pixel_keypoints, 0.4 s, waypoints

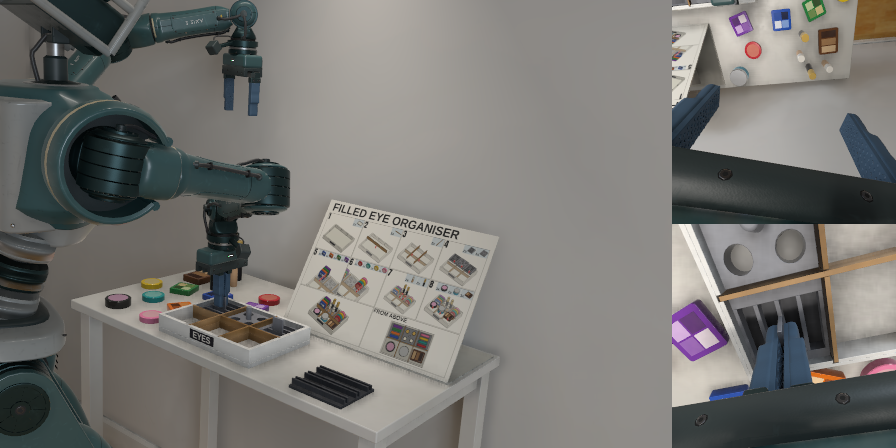R -251 167 1649, -6 97 23, -62 14 -77, 3. L -220 -268 1742, -7 97 23, -56 -23 80, 110. Base. Camera 604, 7 -97 -23

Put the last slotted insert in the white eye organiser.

R387536501388614499382617502
